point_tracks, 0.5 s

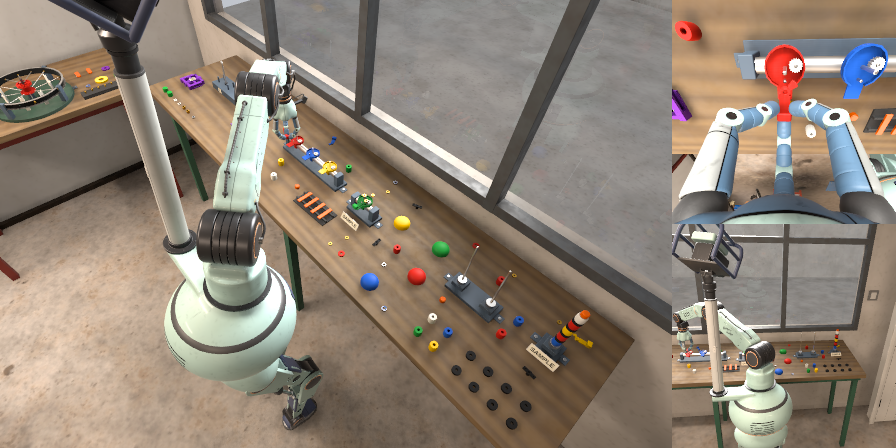R -185 -337 1472, 0 63 77, 17 76 -62, 14, tips 0 -14 146, 13 8 146, -13 8 147. Base. Camera 1021, 0 -64 -76
0: (282.8, 106.1, 1.380)
1: (285.6, 130.9, 1.483)
2: (286.4, 136.4, 1.462)
3: (0.000, -0.014, 0.146)
4: (0.013, 0.008, 0.146)
5: (-0.013, 0.008, 0.147)
base: (0.000, 0.000, 0.000)

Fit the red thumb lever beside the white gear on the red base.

0: (283.4, 110.9, 1.395)
1: (286.2, 136.2, 1.494)
2: (286.9, 139.5, 1.482)
3: (0.000, -0.007, 0.143)
4: (0.001, 0.002, 0.140)
5: (-0.001, 0.001, 0.140)
